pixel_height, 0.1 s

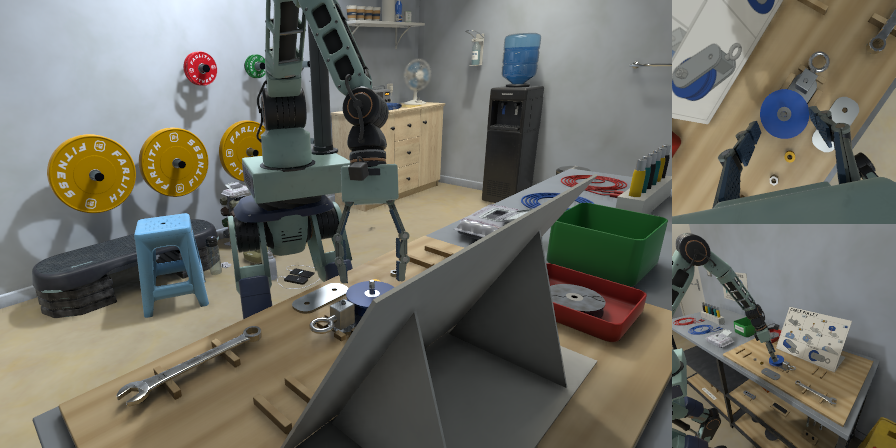R 50 343 679, 0 94 -34, -100 0 -1, 85. Base. Camera 424, -1 35 94, 100 4 0

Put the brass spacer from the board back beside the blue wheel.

R372264079501495500480 B500500500
